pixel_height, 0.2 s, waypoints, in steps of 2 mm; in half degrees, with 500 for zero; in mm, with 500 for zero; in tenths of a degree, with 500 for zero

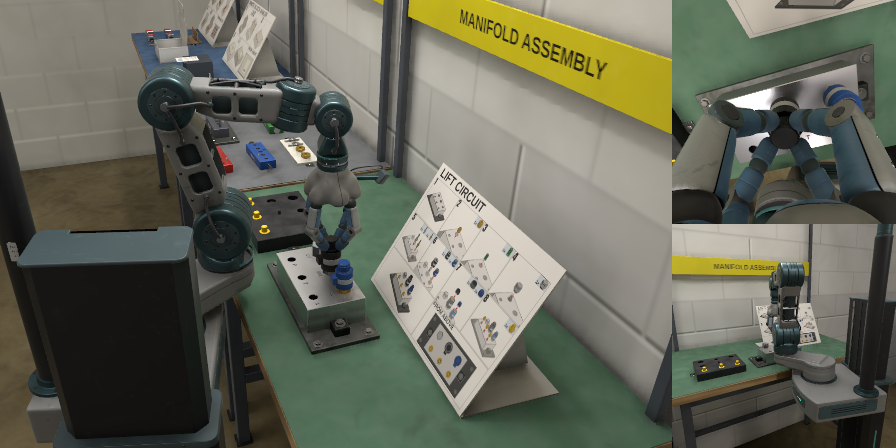R -3 656 1104, 0 100 0, -65 0 -76, 24, tips 0 -20 157, 21 0 157, 0 23 156, -22 0 156. Base. Camera 1701, 0 49 87, 100 -1 0

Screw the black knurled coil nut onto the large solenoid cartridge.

R331238522500536500504t500497500i503500500m500503500r497500500 B500500500
